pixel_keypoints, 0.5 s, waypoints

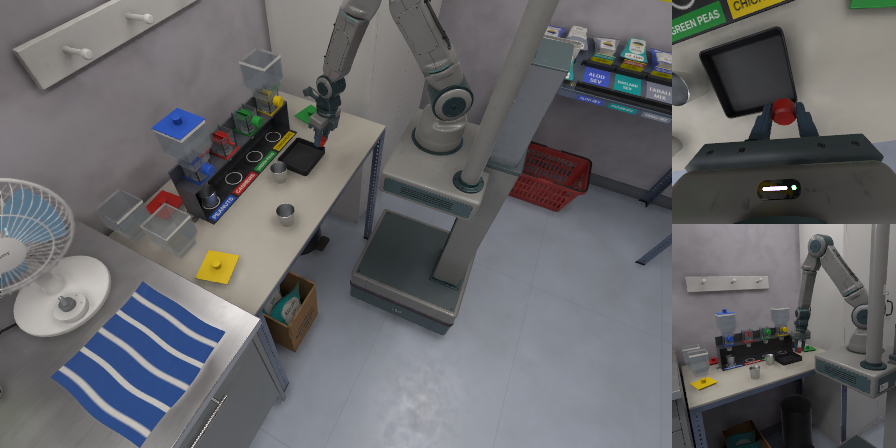R -52 -292 1296, -16 56 81, 60 -60 53, 33. Base. Camera 940, 0 -60 -80

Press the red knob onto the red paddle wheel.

R470360427446386428453376427 B500500500
